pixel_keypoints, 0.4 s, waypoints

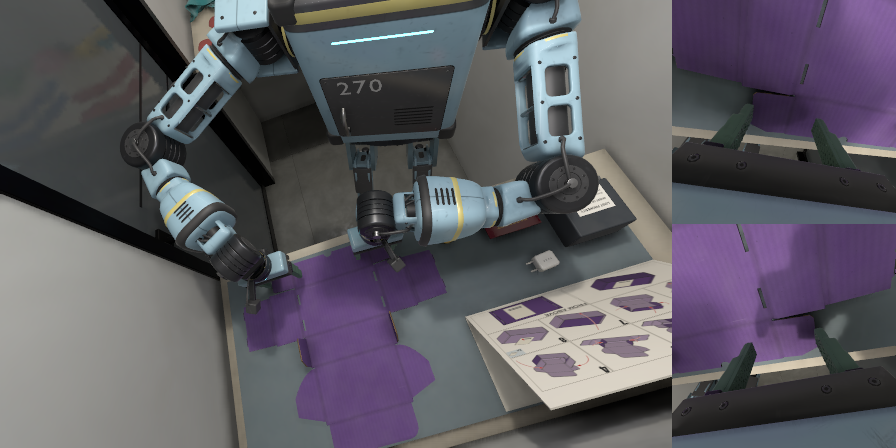R -134 138 792, 28 35 89, -93 33 16, 76. L 95 64 773, 10 39 91, -96 27 -1, 76. Base. Camera 798, -19 -38 -91

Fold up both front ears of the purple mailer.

R427568532463576531432591526 L539516533523548530557533527 B500500500
